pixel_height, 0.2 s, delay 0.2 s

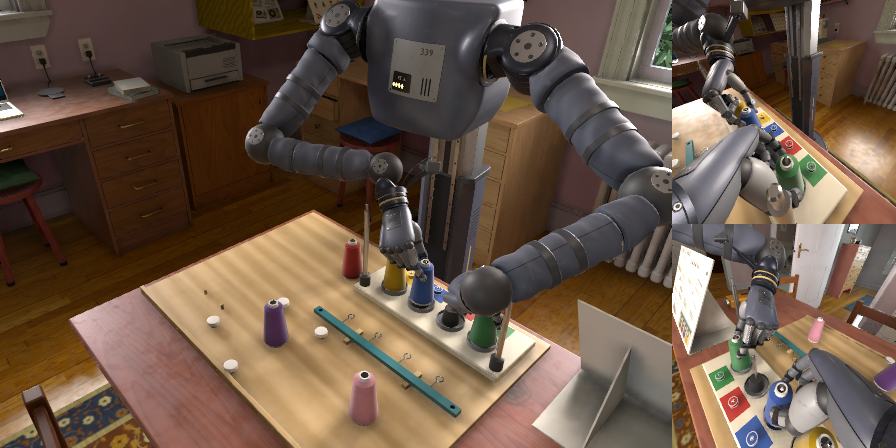R 175 624 844, 48 86 -15, -30 0 -95, 20, tips 14 22 124, 15 69 125, 6 45 62, -10 43 56, -22 42 51. L 277 636 730, 45 87 20, 39 1 -92, 33, tips 15 -14 124, 15 -79 126, 7 -43 74, -10 -40 66, -21 -39 60. Base. Camera 746, 0 52 85, 100 1 0

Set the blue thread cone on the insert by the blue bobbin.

R423271115500500500485t501508499i502492499m500499501r500500500l500500500 L485310110t500500500i500500500m500500500r500500500l500499500 B500500500
